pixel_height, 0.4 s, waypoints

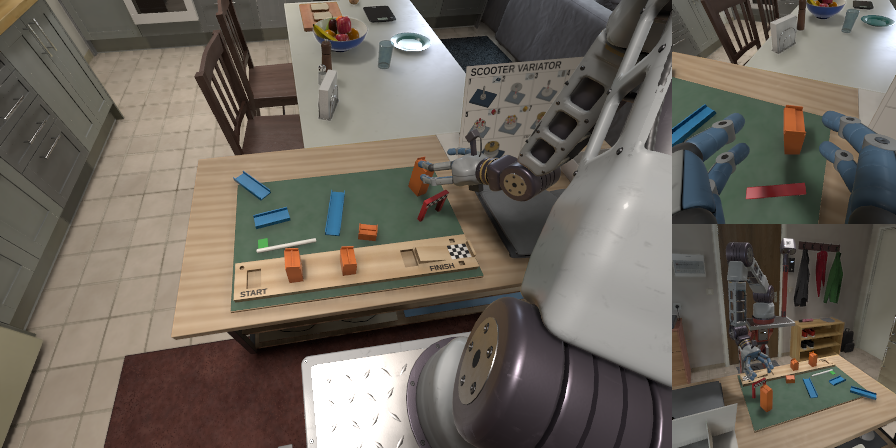R 274 559 583, -39 57 72, 88 -1 47, 80, tips 19 -48 146, 18 48 147, -18 48 146, -18 -48 147. Base. Head -8 55. Camera 736, 0 82 57, 100 0 0

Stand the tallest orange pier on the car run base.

R439162169501502500501t500501500m500500500r500500500
